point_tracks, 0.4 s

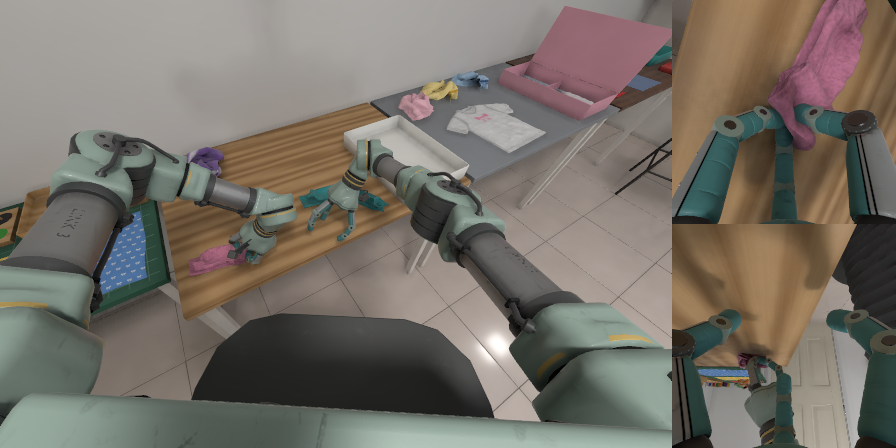R -31 7 742, -48 76 45, 13 56 -81, 89, tips 0 -53 147, 46 26 146, -46 26 147. L -255 83 727, -53 49 69, -85 -37 -38, 5, tips 0 19 144, 5 -3 143, -6 -3 143. Base. Head 3 52. Camera 1425, 0 -62 -79
0: (344.6, 192.3, 0.689)
1: (322.8, 215.3, 0.787)
2: (326.5, 236.6, 0.698)
3: (0.000, -0.053, 0.147)
4: (0.046, 0.026, 0.146)
5: (-0.046, 0.026, 0.147)
10: (259.8, 232.5, 0.643)
11: (242.3, 250.3, 0.722)
12: (250.7, 253.2, 0.731)
13: (0.000, 0.019, 0.144)
14: (0.005, -0.003, 0.143)
15: (-0.006, -0.003, 0.143)
base: (0.000, 0.000, 0.000)
head: (0.049, 0.900)

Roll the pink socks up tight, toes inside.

0: (344.7, 192.3, 0.689)
1: (322.8, 215.3, 0.787)
2: (326.5, 236.7, 0.698)
4: (0.046, 0.027, 0.146)
5: (-0.046, 0.027, 0.147)
10: (249.6, 228.0, 0.634)
11: (239.9, 249.6, 0.719)
12: (247.1, 251.3, 0.725)
13: (0.000, 0.015, 0.143)
14: (-0.001, 0.000, 0.139)
15: (0.001, 0.000, 0.139)
